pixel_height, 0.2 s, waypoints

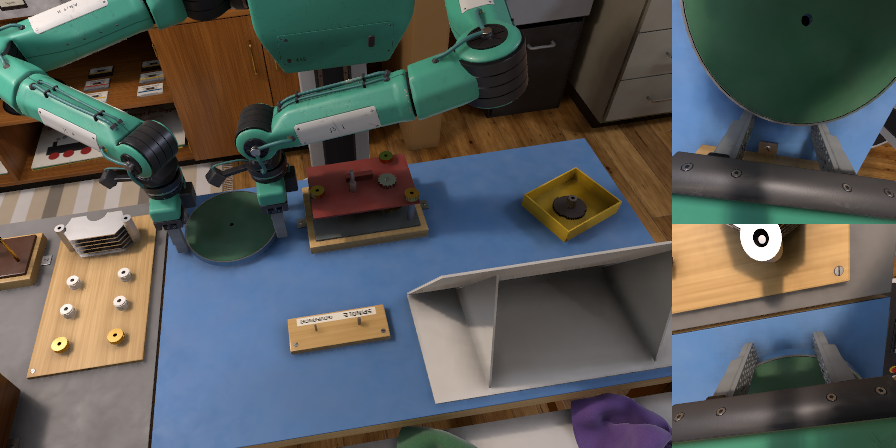R -345 770 661, -2 100 0, -14 0 99, 61. L -161 770 687, 2 100 -1, -14 1 99, 61. Base. Camera 784, -5 76 65, 100 7 0

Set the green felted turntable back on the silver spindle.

R184224034501500498499 L272210034500500501499 B500500500
